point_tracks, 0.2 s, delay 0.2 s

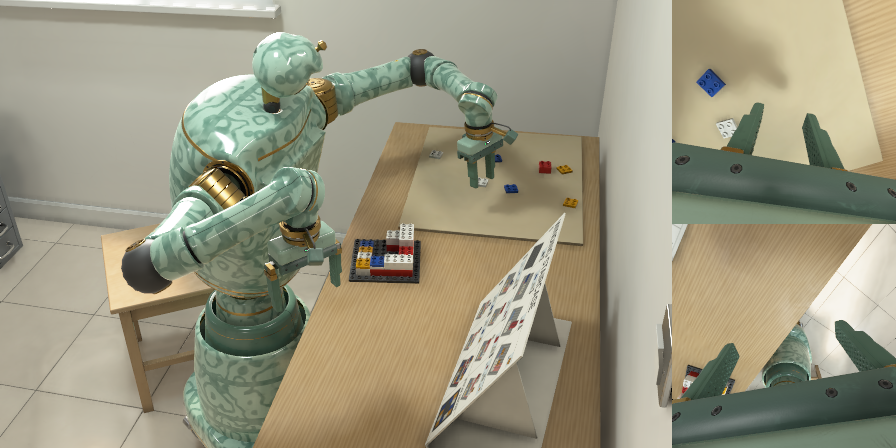R -52 120 1465, 6 83 56, -85 33 -41, 110. L 360 -113 2025, 14 83 54, -78 43 -46, 46. Base. Camera 1144, -5 -83 -56
0: (300.3, 235.0, 1.398)
1: (336.4, 277.0, 1.492)
2: (273.6, 303.8, 1.438)
10: (478.7, 133.9, 1.960)
11: (471.8, 182.6, 2.010)
12: (490.3, 171.8, 2.040)
base: (0.000, 0.000, 0.000)

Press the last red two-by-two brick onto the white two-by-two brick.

0: (300.3, 234.9, 1.398)
1: (336.4, 277.0, 1.492)
2: (273.6, 303.8, 1.438)
10: (496.2, 124.1, 1.998)
11: (493.3, 173.0, 2.042)
12: (506.1, 160.7, 2.082)
